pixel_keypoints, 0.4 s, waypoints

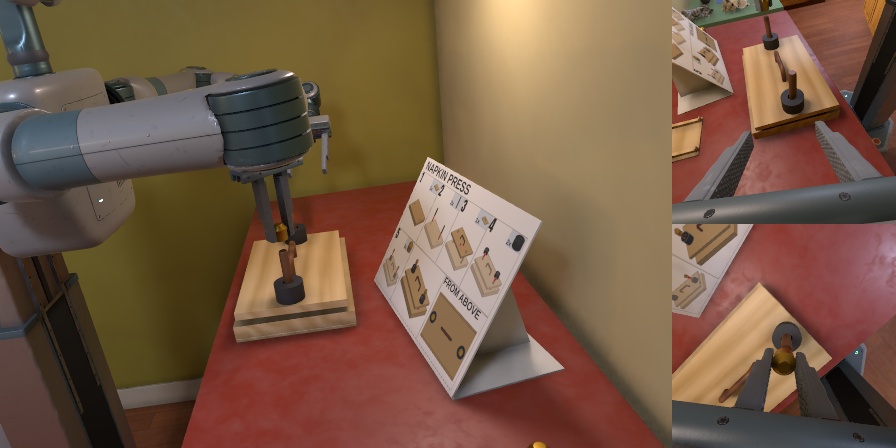R -107 15 996, 14 92 37, -76 33 -56, 29. L -79 -146 1416, 1 88 -47, -99 9 14, 85. Base. Camera 565, -14 -92 -36

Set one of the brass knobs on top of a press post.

R432387548446473538438477554 L471365500 B500500500
